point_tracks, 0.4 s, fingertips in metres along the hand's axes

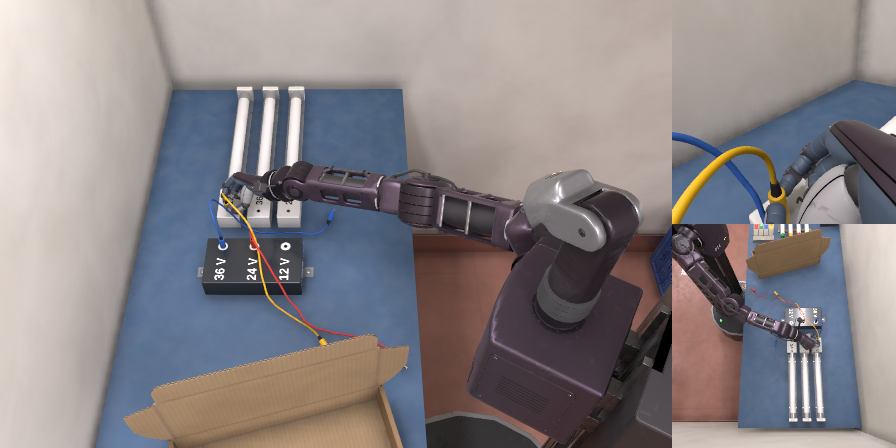R -237 -40 1452, -64 67 37, -49 -73 48, 3, tips 15 26 91, 15 46 93, 6 38 53, -8 36 47, -19 36 43. Base. Camera 1211, -1 -58 -81
0: (258.3, 165.3, 1.408)
1: (227.0, 208.4, 1.446)
2: (222.7, 200.8, 1.457)
3 thumb: (0.015, 0.026, 0.091)
4 index: (0.015, 0.046, 0.093)
5 middle: (0.006, 0.038, 0.053)
6 ring: (-0.008, 0.036, 0.047)
7 little: (-0.019, 0.036, 0.043)
base: (0.000, 0.000, 0.000)

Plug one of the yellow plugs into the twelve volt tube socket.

0: (258.0, 164.8, 1.406)
1: (226.7, 207.9, 1.445)
2: (222.4, 200.4, 1.455)
3 thumb: (0.014, 0.026, 0.090)
4 index: (0.015, 0.053, 0.091)
5 middle: (0.006, 0.036, 0.060)
6 ring: (-0.008, 0.034, 0.053)
7 little: (-0.017, 0.033, 0.049)
